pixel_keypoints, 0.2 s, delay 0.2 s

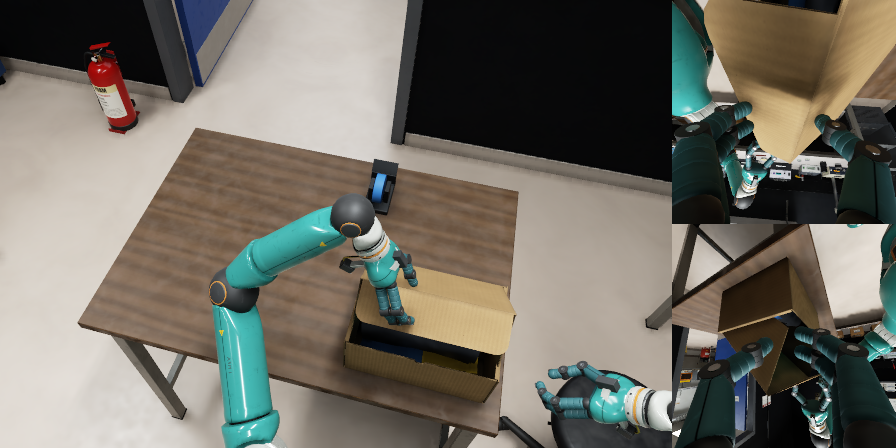R 393 291 987, -58 1 82, -65 59 -47, 23, tips 0 -21 146, 12 20 147, -12 19 146. L 135 141 1013, 46 66 60, 28 -74 61, 69, tips 0 43 146, 12 -43 147, -12 -42 147. Base. Camera 1184, 1 -60 -80

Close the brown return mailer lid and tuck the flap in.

R779756501719721502708750498t500500500i500499500m500500500 L544551500i500500500m500500500 B500500500
